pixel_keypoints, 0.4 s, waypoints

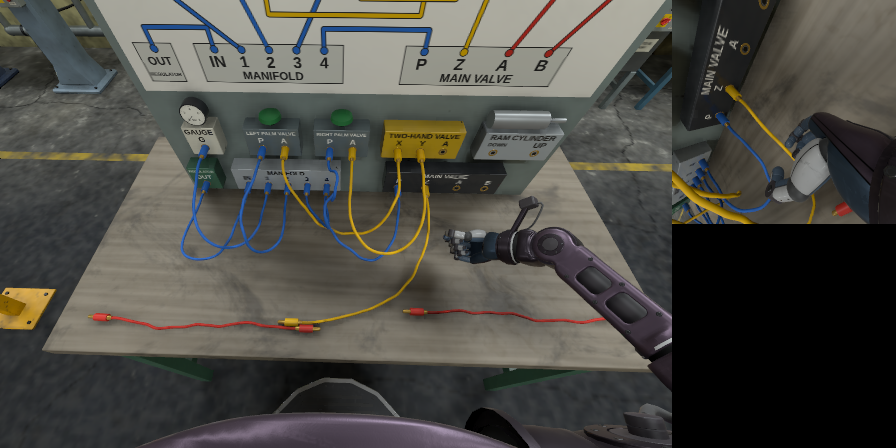R 230 25 637, -95 -15 28, 25 22 94, 17, tips 14 18 90, 14 60 91, 5 37 62, -9 34 55, -18 33 49. Base. Head 2 56. Camera 1445, 0 -56 -83

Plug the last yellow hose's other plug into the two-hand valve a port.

R656559432591568448591562441t500500500i500500500m500500500r500500499l500500500 B500500500
